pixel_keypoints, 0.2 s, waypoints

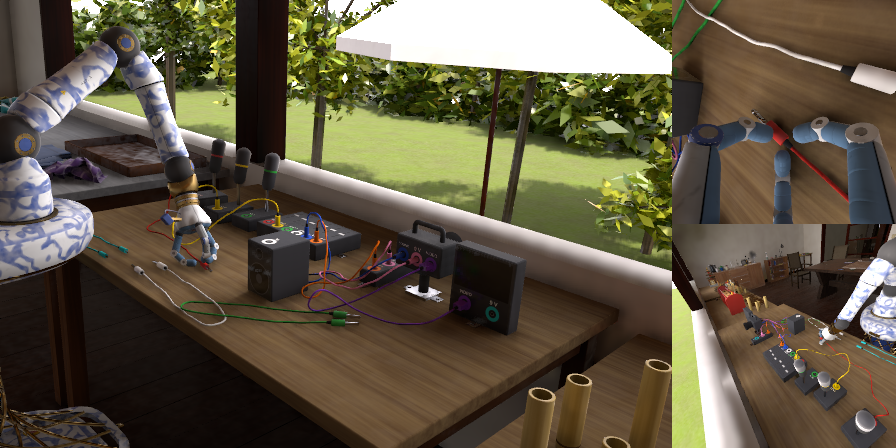R -331 100 1631, 27 95 -18, -48 29 83, 26, tips 0 -22 133, 18 9 131, -19 9 132. Base. Camera 1376, 5 -95 -31

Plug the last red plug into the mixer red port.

R355493500369558502365564498t500504500i497501502m504500501 B500500500
